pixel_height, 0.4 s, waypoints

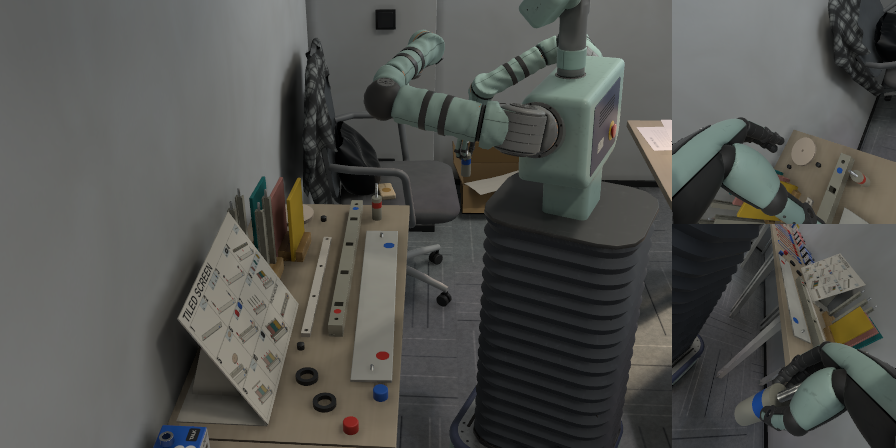R 351 1013 2181, 0 100 0, -65 0 -76, 21, tips 13 22 104, 18 56 105, 3 56 105. L 123 778 1997, 0 100 0, 86 0 -51, 81, tips 13 10 103, 18 -89 104, 3 -90 105. Base. Camera 1146, -2 49 87, 100 4 0

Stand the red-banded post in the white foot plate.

R466154133500500500485t501519494i499486495m500494498 L392111349500499500500t500496500i500504501m500504500 B500500500
